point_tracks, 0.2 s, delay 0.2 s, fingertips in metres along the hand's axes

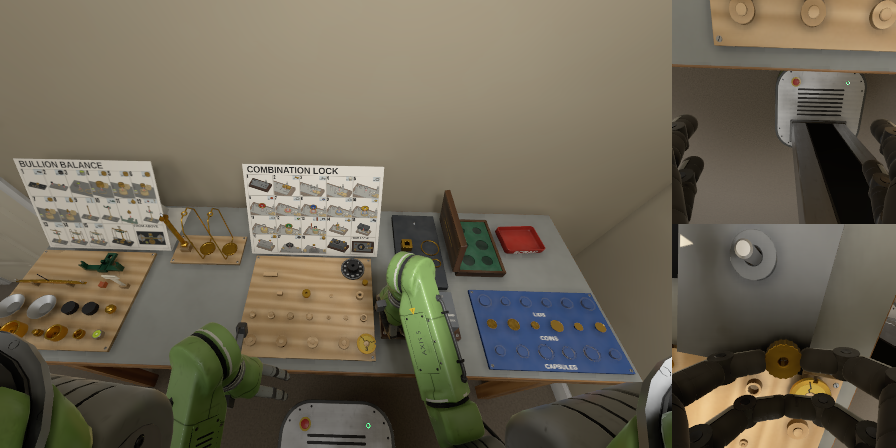R 142 249 723, 0 61 79, 21 78 -60, 19, tips 18 -17 131, 18 18 131, -18 5 130, -18 -6 129. L -183 343 589, 0 61 79, 100 2 -1, 126, tips 18 74 147, 18 -74 147, -18 -74 147, -18 74 147. Base. Camera 797, 0 -61 -79
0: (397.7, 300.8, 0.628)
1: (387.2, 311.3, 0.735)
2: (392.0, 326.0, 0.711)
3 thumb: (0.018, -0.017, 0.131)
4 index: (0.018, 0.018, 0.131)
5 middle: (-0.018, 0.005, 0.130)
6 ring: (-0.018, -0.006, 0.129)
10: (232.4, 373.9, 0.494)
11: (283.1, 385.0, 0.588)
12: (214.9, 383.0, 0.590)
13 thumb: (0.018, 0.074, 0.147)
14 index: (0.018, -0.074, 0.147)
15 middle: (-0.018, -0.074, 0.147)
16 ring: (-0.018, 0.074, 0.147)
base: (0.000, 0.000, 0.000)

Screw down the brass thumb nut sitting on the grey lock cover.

0: (398.9, 294.1, 0.638)
1: (393.4, 309.3, 0.738)
2: (387.9, 315.9, 0.727)
3 thumb: (0.018, -0.009, 0.126)
4 index: (0.018, 0.004, 0.124)
5 middle: (-0.018, -0.006, 0.123)
6 ring: (-0.018, 0.005, 0.123)
10: (232.4, 373.8, 0.494)
11: (283.2, 384.9, 0.588)
12: (214.9, 383.0, 0.590)
